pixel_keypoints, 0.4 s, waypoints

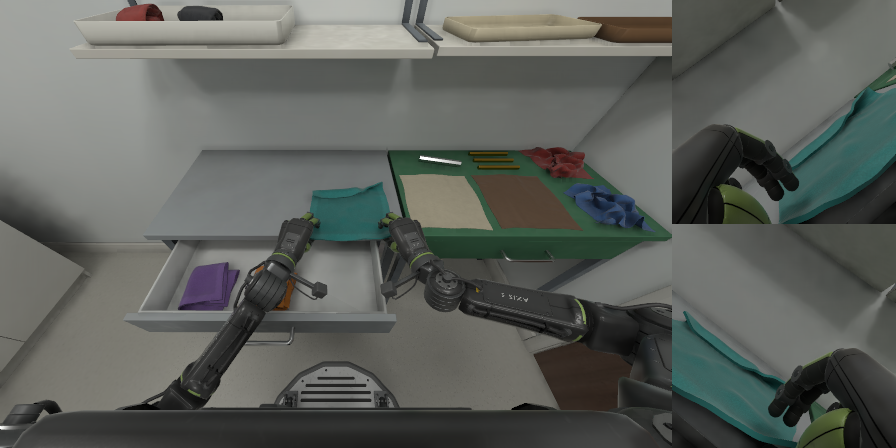R 137 23 617, -19 -3 98, -20 -98 -7, 22, tips 16 29 124, 24 65 125, 6 66 125, -10 40 65, -22 39 60. L -65 24 622, 19 -4 98, -21 97 8, 26, tips 16 -27 124, 24 -67 125, 6 -68 125, -10 -40 66, -22 -39 60. Base. Head 0 50. Camera 1280, 0 -64 -76

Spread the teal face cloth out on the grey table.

R571517491550520492548504494t499506500i500493500m500493500r500500501l500500499 L459517492474521493476502495t499495500i500507500m500507500r500500499l500500499 E500499
